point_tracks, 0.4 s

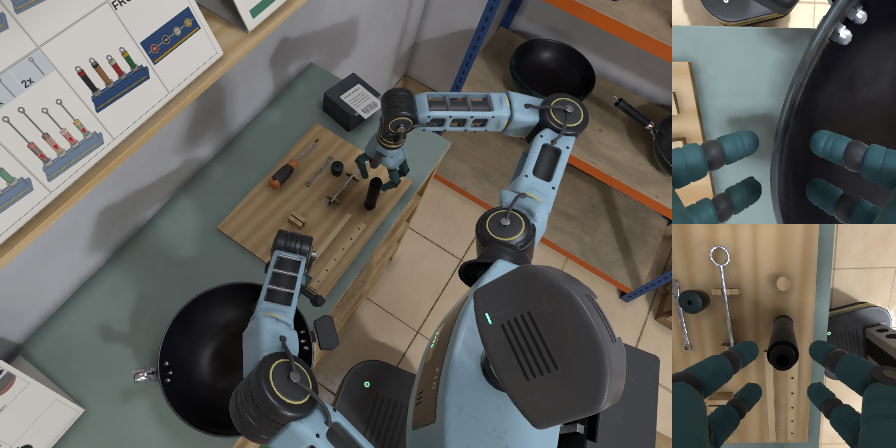R 100 -113 1116, -9 46 88, 81 54 -20, 36, tips 19 -26 131, 19 26 131, -19 26 131, -19 -26 131. L -121 174 1057, -18 58 80, -55 61 -57, 30, tips 19 23 109, 19 -23 109, -19 -23 109, -19 23 109. Base. Camera 1090, 9 -46 -88
0: (387.9, 142.5, 1.010)
1: (368.2, 167.7, 1.122)
2: (388.4, 180.4, 1.111)
3: (0.019, -0.026, 0.131)
4: (0.019, 0.026, 0.131)
5: (-0.019, 0.026, 0.131)
6: (-0.019, -0.026, 0.131)
10: (285.4, 275.9, 0.962)
11: (272.8, 310.9, 1.043)
12: (286.8, 294.8, 1.071)
13: (0.019, 0.023, 0.109)
14: (0.019, -0.023, 0.109)
15: (-0.019, -0.023, 0.109)
16: (-0.019, 0.023, 0.109)
base: (0.000, 0.000, 0.000)

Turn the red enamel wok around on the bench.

0: (387.9, 142.6, 1.011)
1: (368.2, 167.8, 1.122)
2: (388.4, 180.5, 1.111)
4: (0.019, 0.027, 0.131)
5: (-0.019, 0.027, 0.131)
10: (285.5, 275.9, 0.961)
11: (274.3, 309.1, 1.046)
12: (285.5, 296.3, 1.068)
13: (0.019, 0.018, 0.109)
14: (0.019, -0.018, 0.109)
15: (-0.019, -0.018, 0.109)
16: (-0.019, 0.018, 0.109)
